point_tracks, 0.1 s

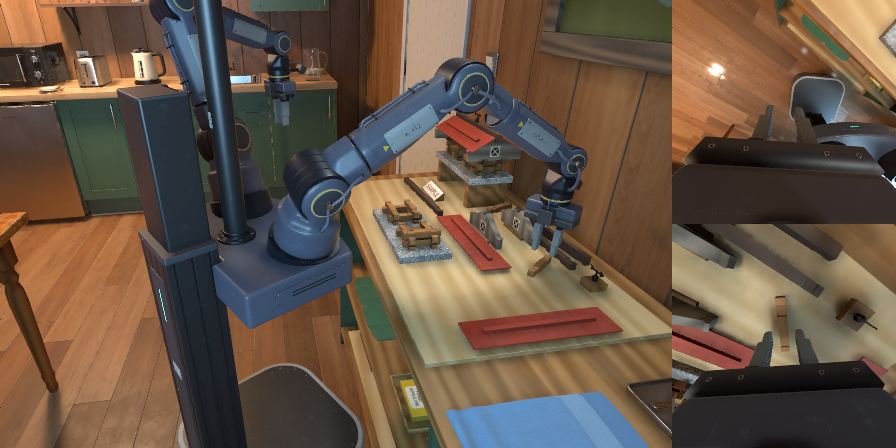R 503 57 1081, 1 90 44, 69 31 -65, 32. L -168 -324 1398, 2 90 44, 62 34 -71, 29. Base. Camera 610, -1 -90 -44
0: (553.8, 201.1, 1.028)
1: (532.9, 243.0, 1.098)
2: (554.4, 250.6, 1.064)
10: (278.4, 79.3, 1.344)
11: (285.4, 120.6, 1.380)
12: (277.0, 117.8, 1.415)
base: (0.000, 0.000, 0.000)

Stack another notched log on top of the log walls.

0: (551.9, 206.0, 1.035)
1: (531.3, 247.3, 1.105)
2: (552.6, 254.9, 1.072)
